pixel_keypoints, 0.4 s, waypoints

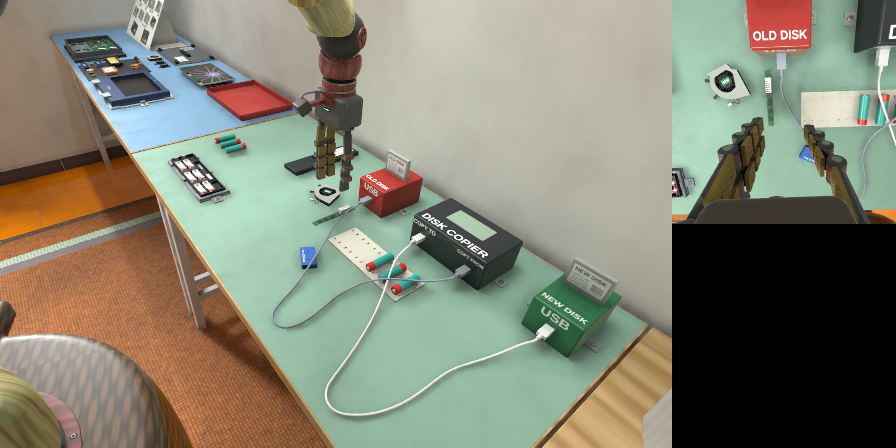R -2 -104 861, -4 79 61, 60 51 -62, 53. Base. Camera 578, 3 -79 -61

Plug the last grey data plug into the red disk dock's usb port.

R498342493484410499508437486 B500500500
